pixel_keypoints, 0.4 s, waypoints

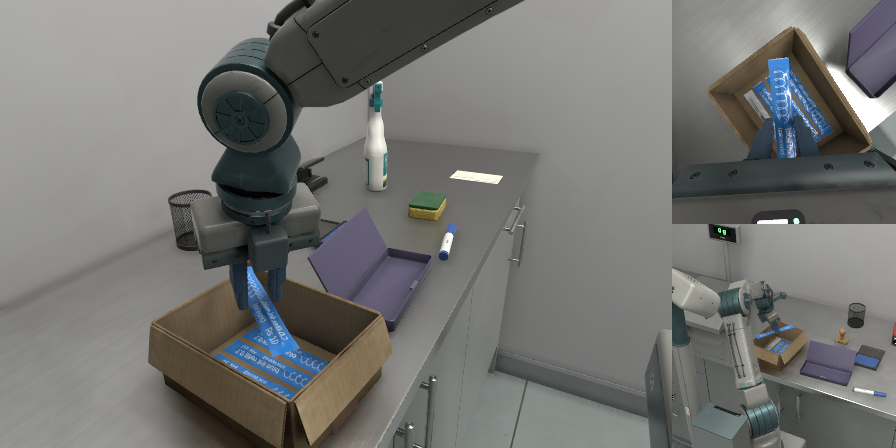R -84 73 485, -10 76 64, 91 -19 37, 25. Camera 392, -3 -91 -40

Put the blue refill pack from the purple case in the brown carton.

R440530580414661548442638562
